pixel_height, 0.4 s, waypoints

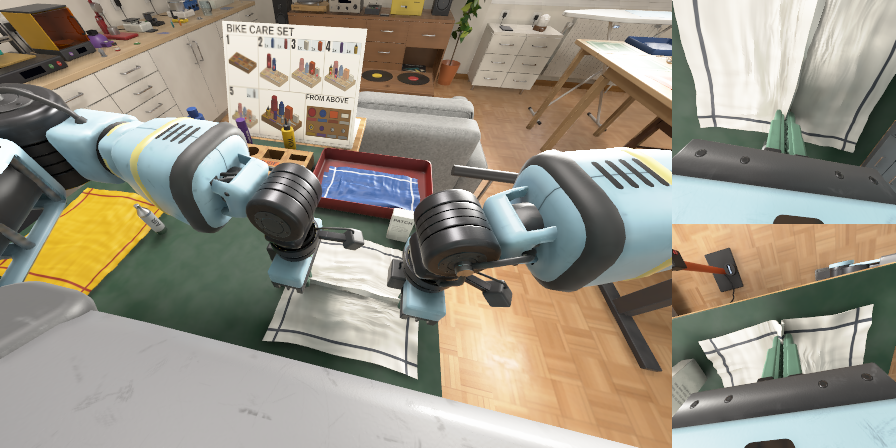R 123 401 138, 0 100 0, -22 0 -98, 2. L -59 401 182, 0 100 0, -24 -1 -97, 2. Base. Head 12 52. Camera 415, 0 79 61, 100 0 0

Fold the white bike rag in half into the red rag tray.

R408297029500500500501 L305274028499500500498 B500500500
